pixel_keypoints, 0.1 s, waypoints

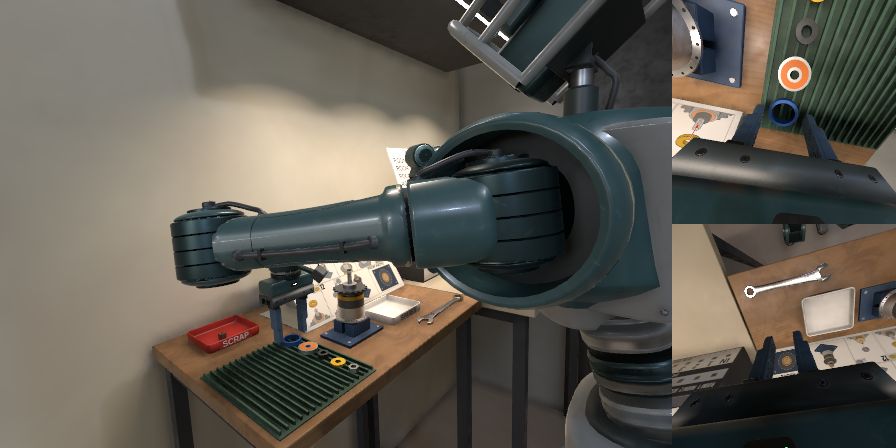R 232 30 910, 7 99 13, -68 14 -71, 26. L -97 228 724, 6 99 13, -68 14 -72, 54. Base. Camera 1227, -6 -99 -13

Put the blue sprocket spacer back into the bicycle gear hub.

R583448499589513499580518499 L450583501440673502467654502
